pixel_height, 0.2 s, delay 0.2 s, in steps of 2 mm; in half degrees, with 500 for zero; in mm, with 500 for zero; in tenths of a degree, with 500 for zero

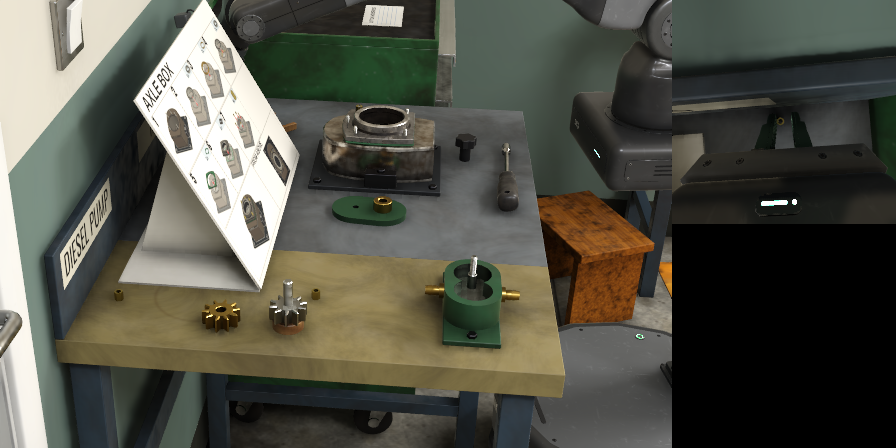R -234 741 1748, -42 91 4, 9 0 100, 21. Base. Camera 1608, 1 48 88, 100 -2 0

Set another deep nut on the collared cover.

R196111434500500498500 B500500500
